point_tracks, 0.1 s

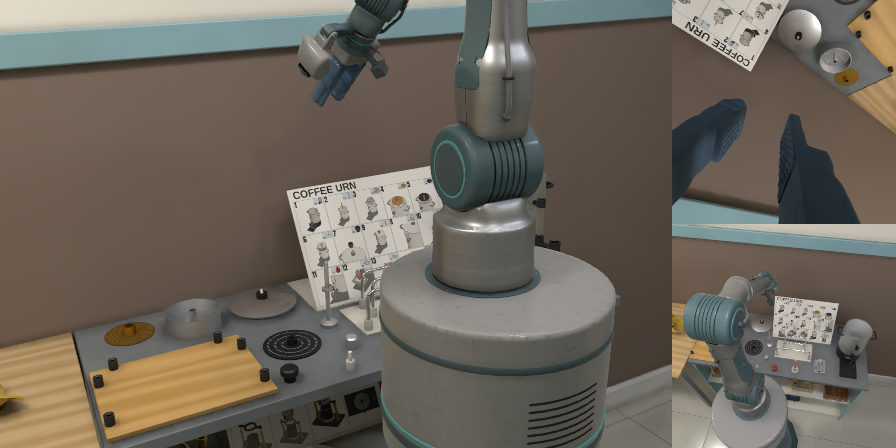R -30 -255 1355, -45 60 66, -66 28 -70, 36. Base. Camera 1550, -4 -94 -33
0: (347.5, 49.2, 1.276)
1: (329.2, 93.4, 1.375)
2: (310.4, 97.6, 1.336)
base: (0.000, 0.000, 0.000)

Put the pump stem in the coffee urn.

0: (348.1, 60.5, 1.282)
1: (329.8, 103.8, 1.381)
2: (311.1, 108.2, 1.342)
